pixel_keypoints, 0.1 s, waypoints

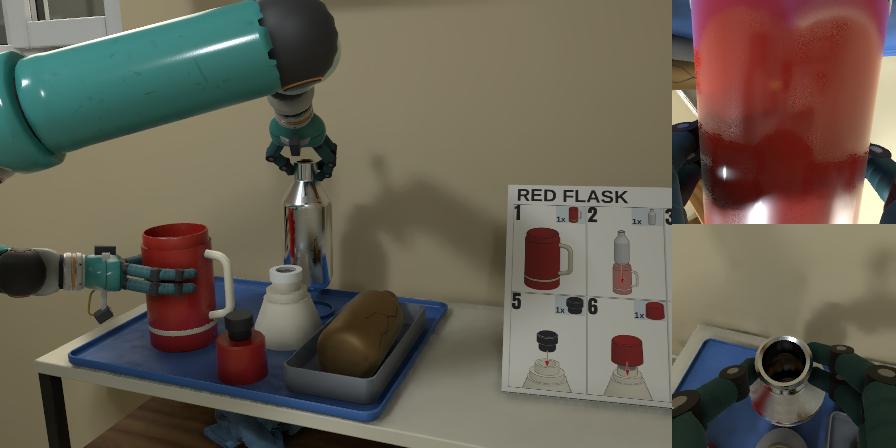R -54 -97 1094, 7 49 87, 100 2 -8, 34, tips 0 -26 145, 12 25 146, -12 26 147. L -258 76 1028, 91 2 42, -41 -21 89, 104, tips 0 61 146, 12 -61 147, -12 -60 147. Base. Camera 431, -3 -97 -23

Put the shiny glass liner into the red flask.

R457254477455330478477331479t500532484i500474490m500473490 L267568500338554494350583506t500457497i500536499m500536499 B500500500
